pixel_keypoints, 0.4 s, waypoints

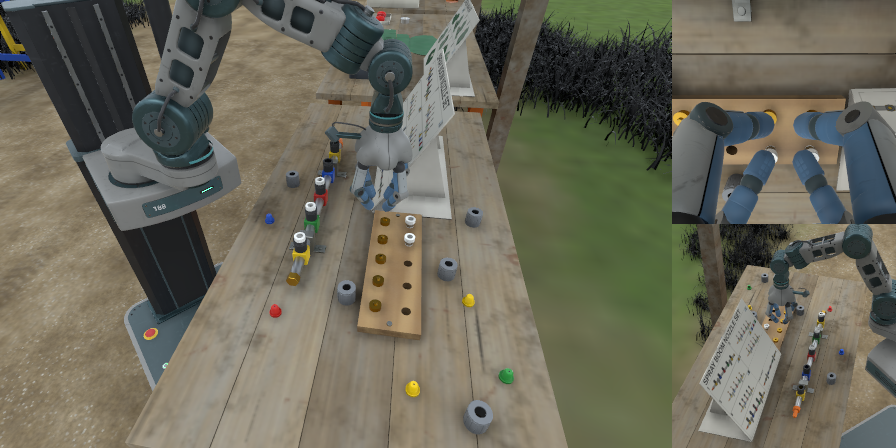R 88 -55 784, 0 76 65, 82 -38 43, 31, tips 0 -25 158, 25 0 157, 0 25 157, -25 0 157. Base. Camera 588, -2 -76 -65

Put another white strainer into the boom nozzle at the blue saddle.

R583407482567490485583478482t500500500i500500500m500500500r500500500 B500500500
